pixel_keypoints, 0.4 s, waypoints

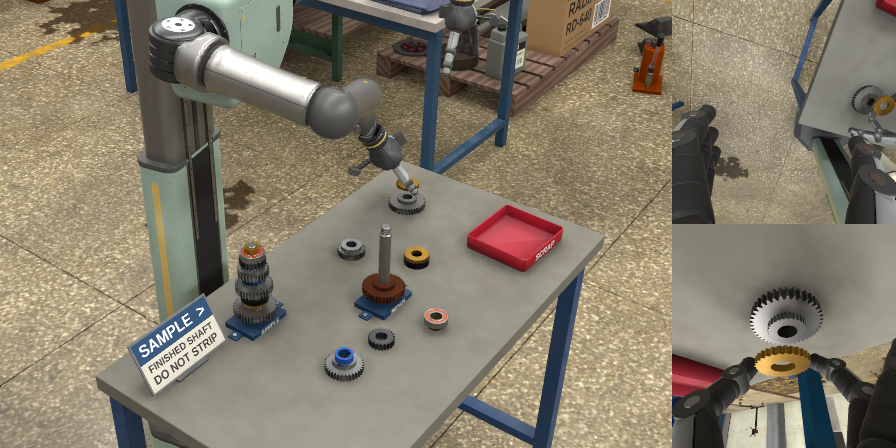R 169 -101 2222, 51 59 62, -33 -54 78, 48, tips 0 -35 145, 23 102 130, 0 31 146, -23 103 128. L 299 -407 2296, -1 83 56, -43 50 -75, 126, tips 0 76 145, 23 -74 147, 0 -74 147, -23 -74 147. Base. Camera 2048, 0 -83 -56

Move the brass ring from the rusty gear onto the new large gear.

R546393508574448510565431505t500519495i500502498m500471491r500500500 L623184500609270500629237500 B500500500
